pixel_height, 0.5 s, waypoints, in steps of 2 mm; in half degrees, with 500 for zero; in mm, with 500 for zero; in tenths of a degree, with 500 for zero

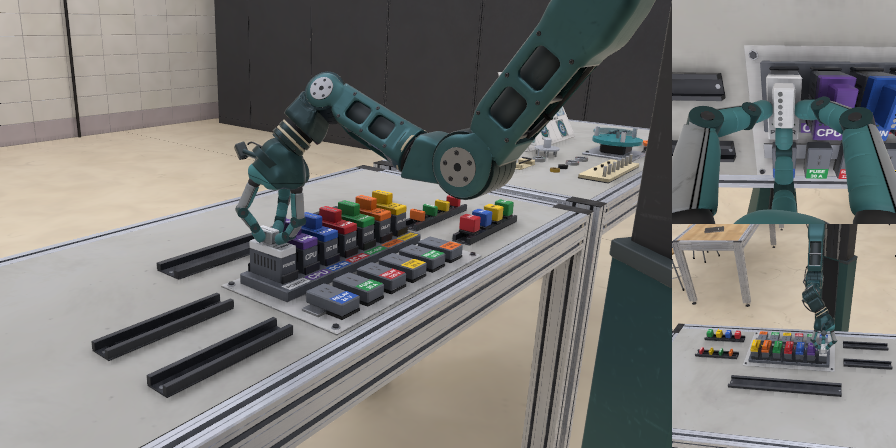R -97 347 1003, -10 99 8, 93 7 35, 21, tips 0 -22 150, 18 10 150, -13 7 149. Base. Camera 1245, 1 31 95, 100 -2 0

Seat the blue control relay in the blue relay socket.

R271200477500500500519t500493503i506503501m488507503 B500500500
